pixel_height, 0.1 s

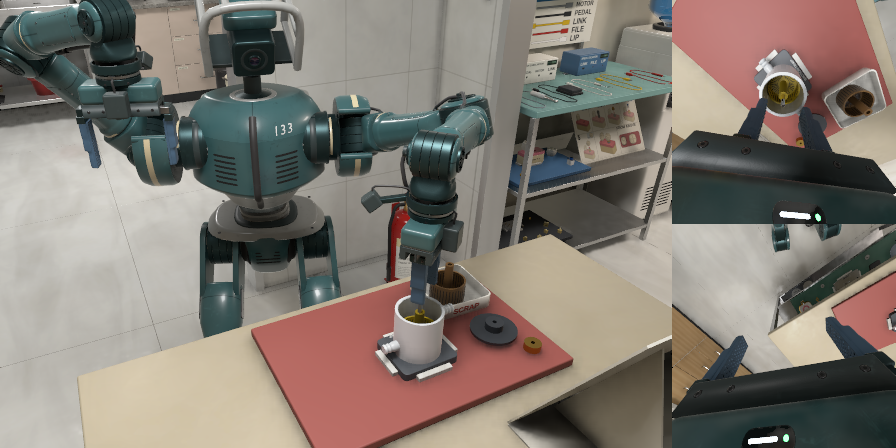R -323 338 827, 0 100 0, 100 0 9, 110. L 127 490 685, 0 100 0, 45 0 89, 46. Base. Camera 642, 0 49 87, 100 1 0

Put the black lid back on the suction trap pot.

R134156304 L445273165 B500500500
